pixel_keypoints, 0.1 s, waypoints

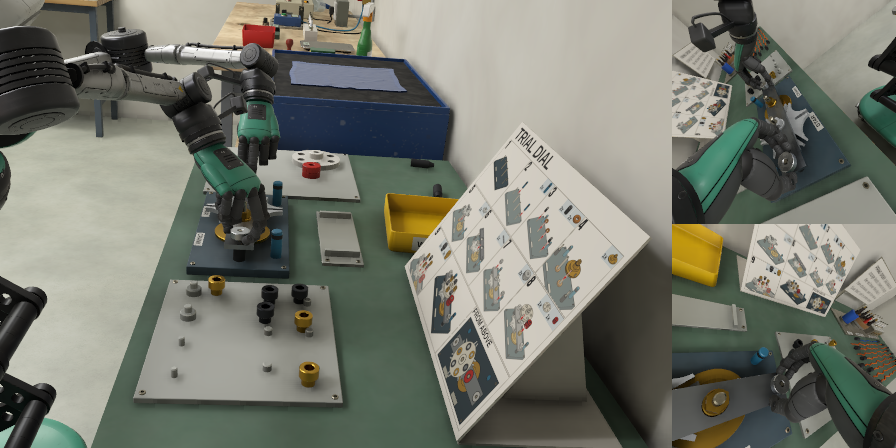R -152 10 1065, -9 91 41, 81 30 -50, 32, tips 17 23 124, 24 70 126, 6 71 125, -10 41 57, -22 41 51. L -170 -95 1298, -10 91 40, -12 -41 90, 32, tips 14 -23 124, 24 -70 125, 6 -71 125, -10 -42 57, -22 -41 52. Base. Camera 505, 9 -91 -40

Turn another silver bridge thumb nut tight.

R405400499387503495419514505t499500500m500500500r500498503l501497503 L414333500407416500415433499t501500501i500500500m500500500r500501505l501502504 B500500500
